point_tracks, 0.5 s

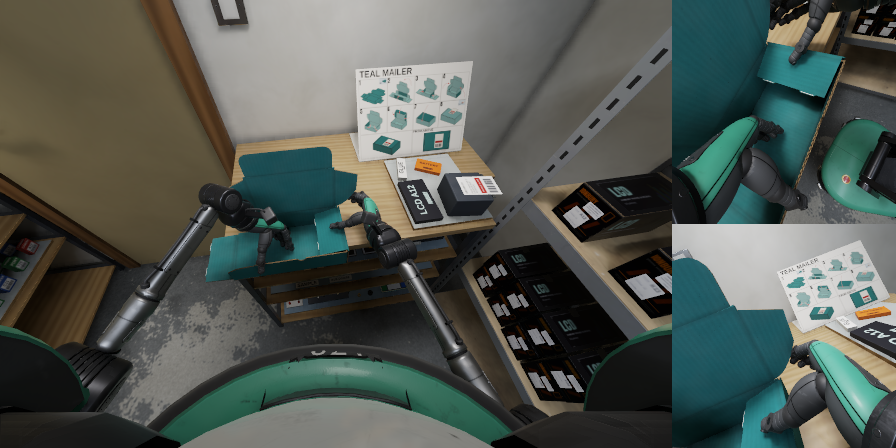R 16 -39 651, -75 -4 66, 40 -82 41, 96, tips 16 -8 124, 21 107 124, 4 102 125, -12 102 122, -28 102 104. L -156 87 609, 2 90 44, -46 40 -79, 96, tips 16 9 123, 21 -105 124, 4 -106 125, -13 -107 121, -28 -104 102. Base. Head 0 53. Camera 1409, 0 -59 -81
0: (378.2, 208.9, 0.572)
1: (332.4, 226.1, 0.627)
2: (348.6, 193.2, 0.675)
3: (0.016, -0.008, 0.124)
4: (0.021, 0.107, 0.124)
5: (0.004, 0.102, 0.125)
6: (-0.012, 0.102, 0.122)
7: (-0.028, 0.102, 0.104)
10: (268.7, 214.4, 0.556)
11: (259.4, 268.4, 0.563)
12: (289.1, 245.7, 0.655)
13: (0.016, 0.009, 0.123)
14: (0.021, -0.105, 0.124)
15: (0.004, -0.106, 0.125)
16: (-0.013, -0.107, 0.121)
17: (-0.028, -0.104, 0.102)
base: (0.000, 0.000, 0.000)
head: (-0.001, 0.918)

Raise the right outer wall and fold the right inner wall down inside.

0: (377.9, 208.7, 0.573)
1: (332.5, 225.5, 0.629)
2: (348.2, 193.3, 0.676)
3: (0.013, -0.004, 0.125)
4: (0.022, 0.110, 0.121)
6: (-0.012, 0.103, 0.121)
10: (269.6, 215.7, 0.563)
11: (259.6, 269.5, 0.566)
12: (289.5, 247.9, 0.659)
13: (0.014, 0.008, 0.123)
14: (0.021, -0.106, 0.124)
15: (0.004, -0.107, 0.125)
16: (-0.015, -0.114, 0.120)
17: (-0.029, -0.104, 0.103)
head: (0.001, 0.917)
